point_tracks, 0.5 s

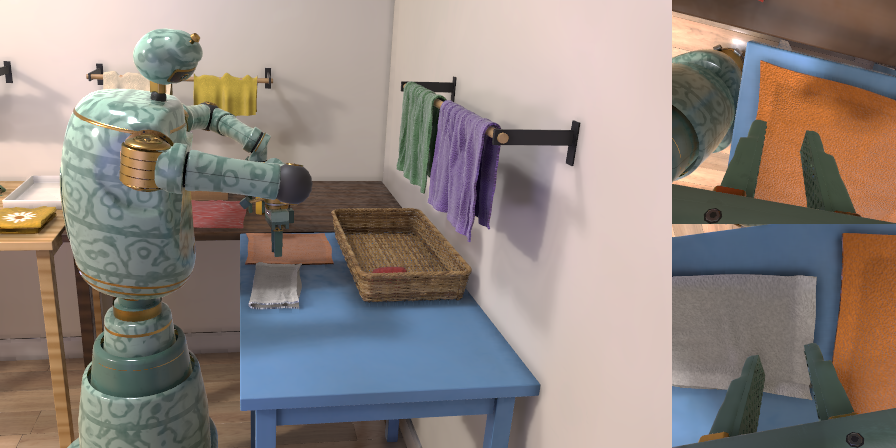R -162 71 1754, -2 97 25, -26 -25 93, 33. L -244 -47 1980, -3 95 32, 99 -1 15, 29. Base. Camera 715, 4 -94 -33
0: (275.8, 206.4, 1.724)
1: (277.6, 251.8, 1.729)
2: (274.1, 246.3, 1.779)
10: (255.9, 170.1, 1.941)
11: (264.1, 207.7, 1.983)
12: (248.2, 207.9, 1.976)
base: (0.000, 0.000, 0.000)

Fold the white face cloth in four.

0: (274.7, 210.1, 1.740)
1: (274.0, 255.1, 1.742)
2: (274.4, 249.8, 1.793)
10: (255.3, 169.5, 1.946)
11: (263.4, 207.0, 1.989)
12: (247.5, 207.1, 1.981)
